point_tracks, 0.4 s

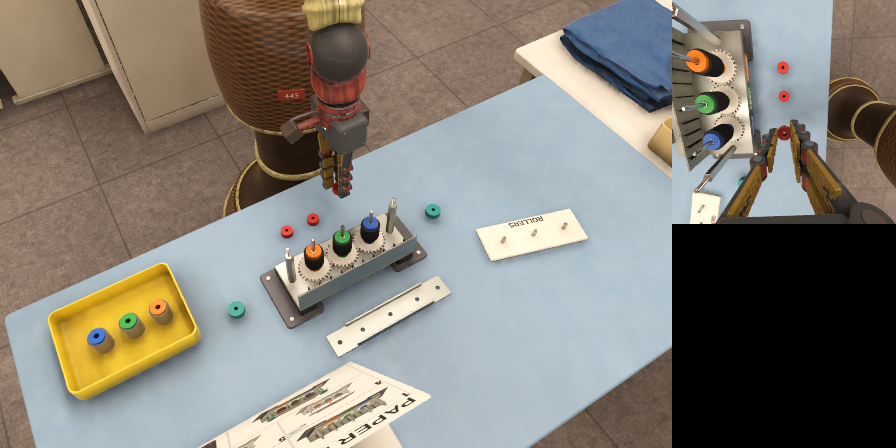R 6 -73 941, 1 57 82, -51 -71 50, 19. Base. Camera 817, 0 -57 -82
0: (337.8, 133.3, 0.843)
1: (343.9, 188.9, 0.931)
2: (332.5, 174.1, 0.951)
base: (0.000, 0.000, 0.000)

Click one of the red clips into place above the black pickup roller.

0: (354.5, 117.9, 0.760)
1: (358.1, 178.7, 0.851)
2: (347.7, 165.6, 0.866)
